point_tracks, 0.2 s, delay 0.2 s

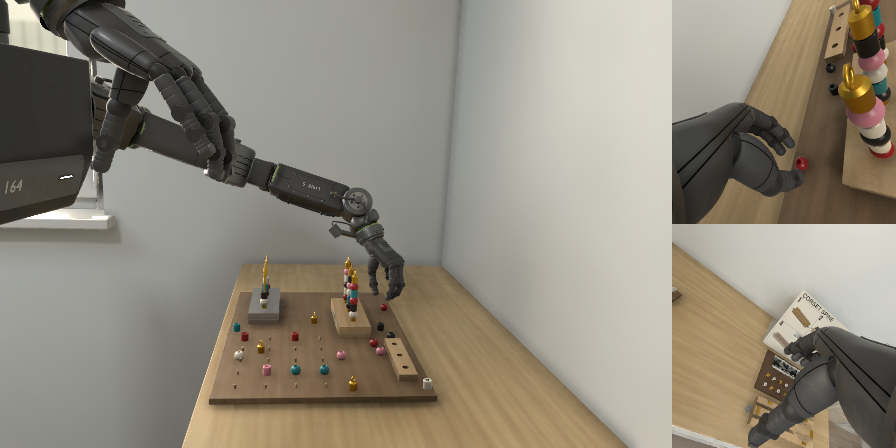R -137 -48 415, -4 98 20, 100 5 -8, 81, tips 13 -10 103, 18 89 104, 3 90 105, -11 90 102, -24 88 86. L 102 149 1137, -5 98 18, -76 -15 63, 25, tips 12 -21 104, 20 -58 106, 5 -58 105, -8 -34 56, -18 -33 50. Base. Camera 416, 3 -98 -20
0: (156.7, 0.9, 0.391)
1: (100.2, 159.6, 0.419)
2: (223.6, 165.2, 0.411)
3: (0.013, -0.010, 0.103)
4: (0.018, 0.089, 0.104)
5: (0.003, 0.090, 0.105)
6: (-0.011, 0.090, 0.102)
7: (-0.024, 0.088, 0.086)
10: (385.5, 237.5, 1.115)
11: (373.7, 289.2, 1.151)
12: (390.5, 294.1, 1.123)
13: (0.012, -0.021, 0.104)
14: (0.020, -0.058, 0.106)
15: (0.005, -0.058, 0.105)
16: (-0.008, -0.034, 0.056)
17: (-0.018, -0.033, 0.050)
base: (0.000, 0.000, 0.000)

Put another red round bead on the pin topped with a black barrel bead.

0: (156.1, 0.6, 0.392)
1: (99.6, 159.1, 0.419)
2: (222.9, 164.7, 0.411)
10: (386.4, 240.4, 1.114)
11: (375.1, 292.1, 1.150)
12: (391.8, 296.9, 1.123)
13: (0.013, -0.021, 0.104)
14: (0.020, -0.057, 0.106)
15: (0.005, -0.057, 0.105)
